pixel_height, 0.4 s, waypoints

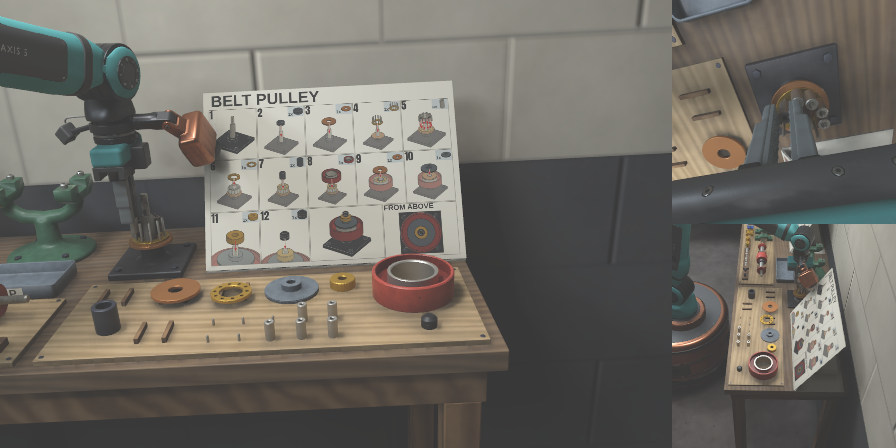R -350 328 937, 0 100 0, -1 0 100, 12. Camera 418, -2 36 93, 100 5 0

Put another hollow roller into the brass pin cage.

R128214088500500500515
